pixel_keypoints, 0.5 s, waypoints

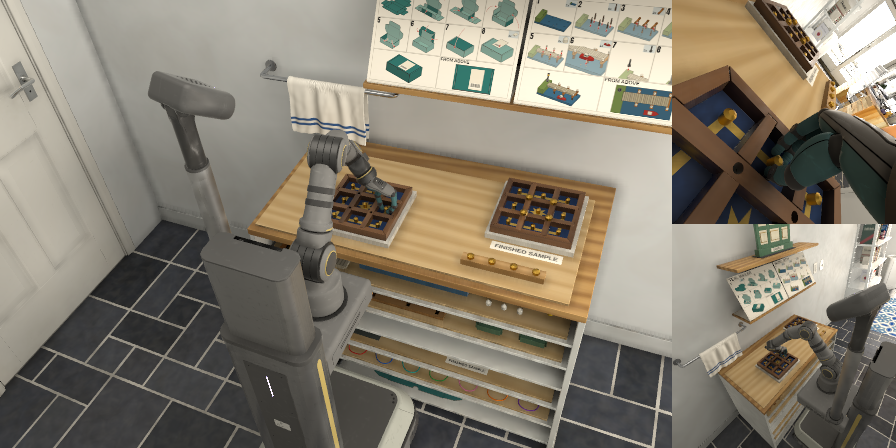R 155 -49 1923, 10 75 65, 88 24 -40, 11, tips 13 25 105, 18 50 105, 3 47 105. Base. Camera 1341, -11 -72 -68

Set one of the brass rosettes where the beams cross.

R557422475553468477565472475t500496500i500507500m500510500 B500500500
